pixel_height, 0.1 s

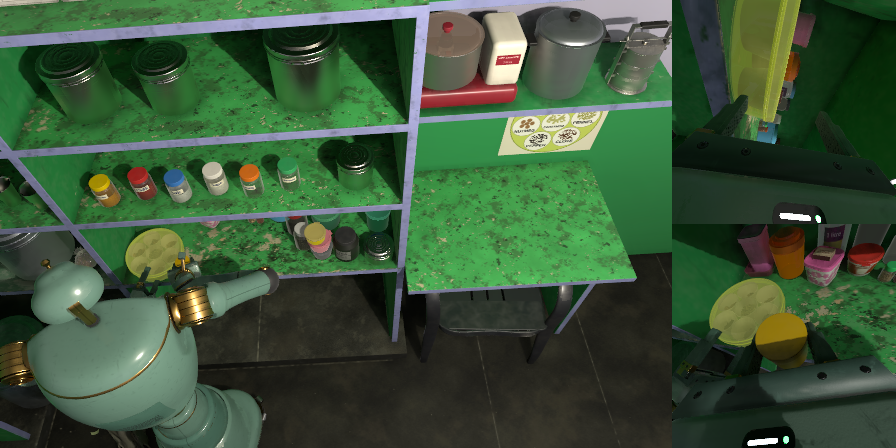R -681 1670 1011, -33 54 77, 93 2 38, 55. L -837 1762 1011, 17 1 98, 0 -100 1, 95. Base. Camera 1800, -5 82 57, 100 6 0

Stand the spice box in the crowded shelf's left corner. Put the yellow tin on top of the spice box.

R171262121500491500494 L152271037500500500501
